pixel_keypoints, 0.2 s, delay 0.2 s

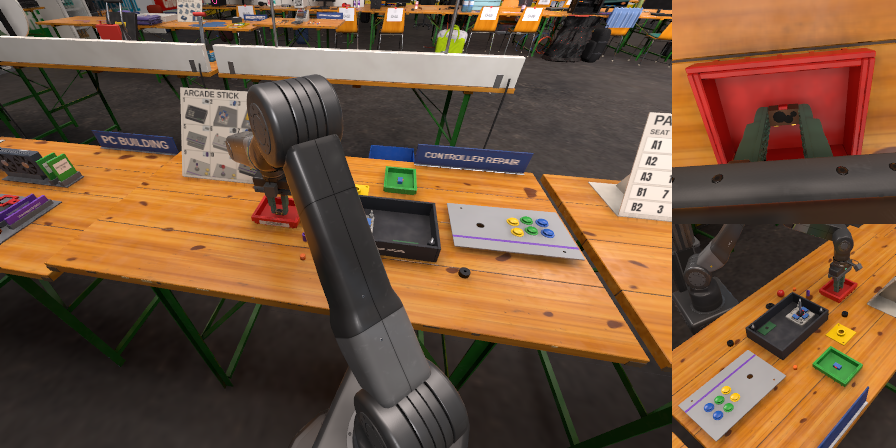R -171 -45 865, 0 74 67, 98 12 -13, 27. Base. Camera 568, 0 -74 -67

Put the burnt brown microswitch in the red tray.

R437426500434475501452478499 B500500500
